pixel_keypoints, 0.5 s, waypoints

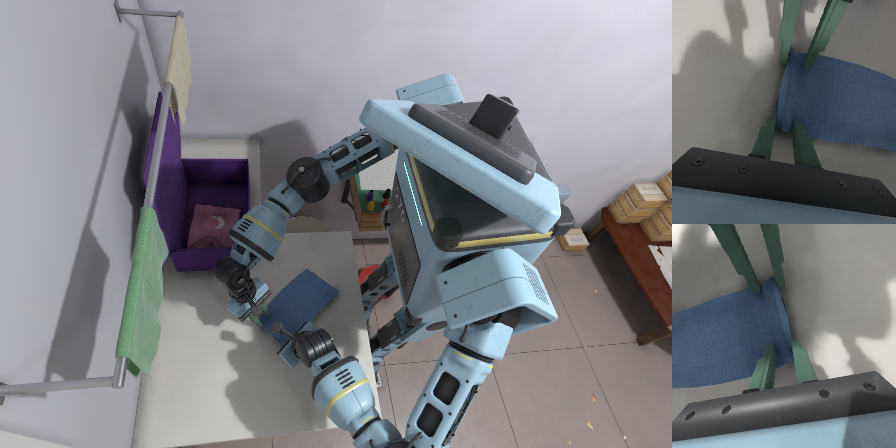R -209 270 1139, 25 70 66, -65 63 -42, 24. L -132 328 1111, -40 20 89, 64 -63 43, 24. Base. Camera 1139, 13 -55 -82

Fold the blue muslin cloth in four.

R408609489426640490415657486 L460679491450676489440693484 B500500500
